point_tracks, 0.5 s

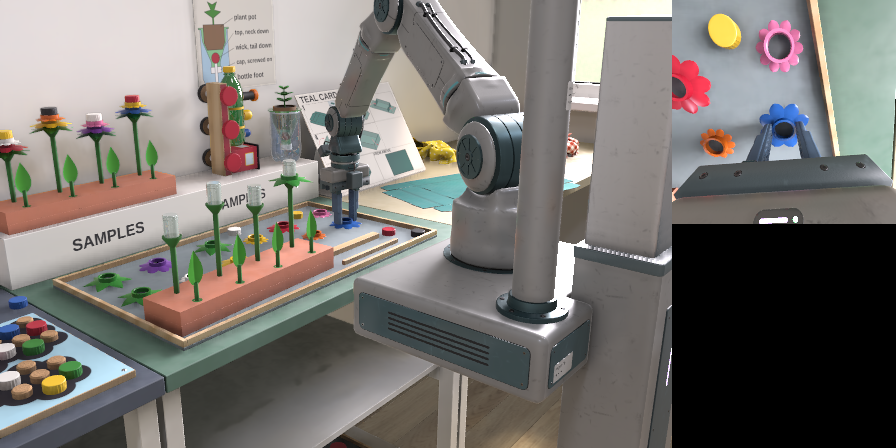R 22 -16 1601, 2 96 29, 79 -19 59, 33. Base. Camera 1267, -1 -95 -30
0: (343.8, 165.6, 1.566)
1: (335.5, 218.3, 1.586)
2: (353.4, 214.0, 1.617)
base: (0.000, 0.000, 0.000)

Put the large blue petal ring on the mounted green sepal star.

0: (345.0, 151.9, 1.543)
1: (337.1, 205.5, 1.563)
2: (354.0, 201.5, 1.593)
